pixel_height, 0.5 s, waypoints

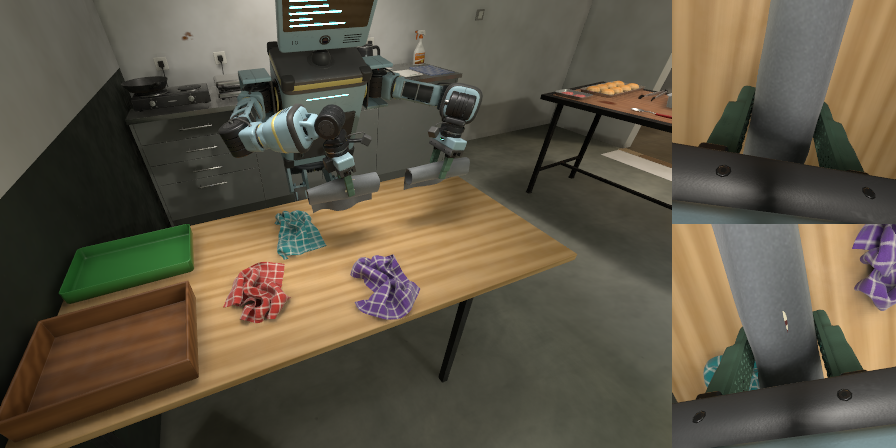R 15 479 842, 20 98 7, 34 -1 -94, 49. L 311 490 947, -20 98 -6, -35 -1 94, 49. Base. Camera 681, -2 59 81, 100 4 0

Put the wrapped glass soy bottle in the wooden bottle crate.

R346186202500500500490 L436170192500500500490 B501488500
